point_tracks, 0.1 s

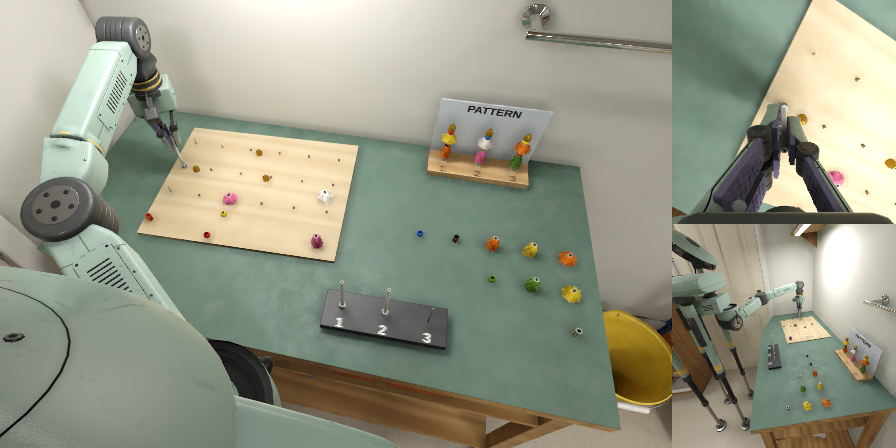R -374 -193 932, 2 58 82, 96 -25 15, 5. Base. Camera 738, -2 -57 -82
0: (150.8, 94.8, 0.834)
1: (166.0, 139.7, 0.930)
2: (177.0, 137.3, 0.933)
base: (0.000, 0.000, 0.000)

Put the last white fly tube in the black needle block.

0: (148.4, 90.6, 0.824)
1: (165.1, 136.1, 0.921)
2: (174.0, 134.2, 0.924)
